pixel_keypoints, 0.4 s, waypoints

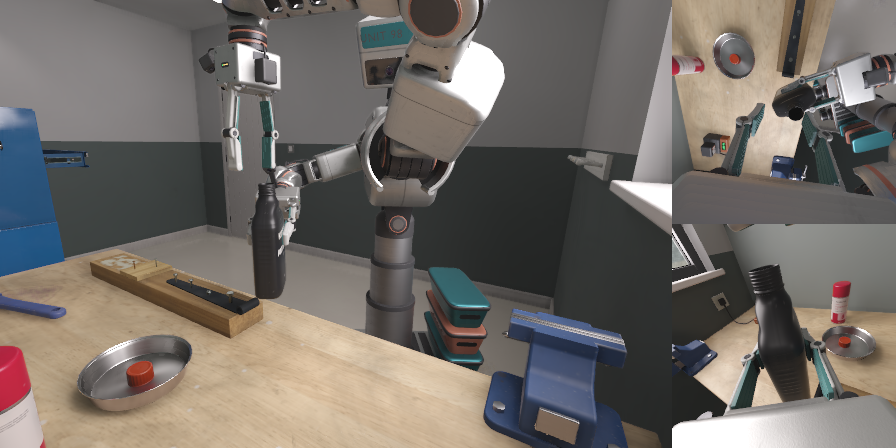R -132 22 654, 2 49 -87, -100 0 -3, 53. L -151 -118 602, -2 97 24, 56 -18 80, 66. Camera 395, 1 -97 -24

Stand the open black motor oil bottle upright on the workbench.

R441474500449514500416514500 L426299525444400524410402528
